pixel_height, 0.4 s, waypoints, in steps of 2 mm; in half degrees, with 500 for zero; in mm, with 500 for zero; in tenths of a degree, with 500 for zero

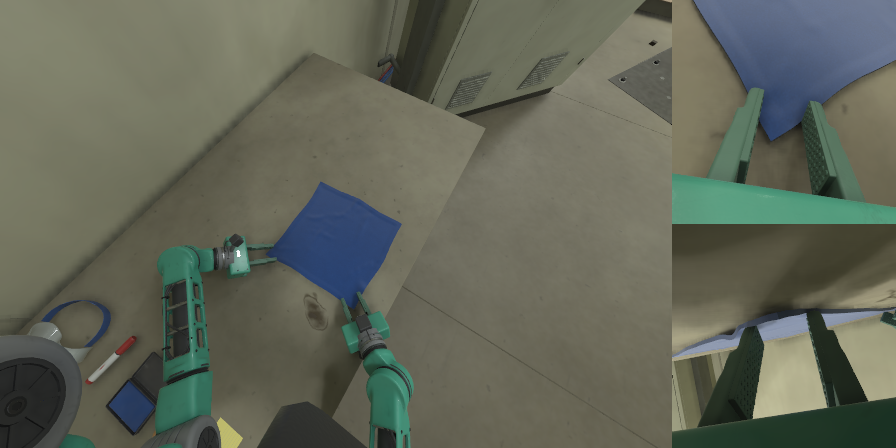R 43 696 39, -29 56 78, -94 0 -35, 39. L -196 697 173, 79 56 24, 29 1 -96, 35. Base. Camera 1538, 0 93 36, 100 0 0

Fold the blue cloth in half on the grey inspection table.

R349298419499500500501 L274253420499500501501 B500500500
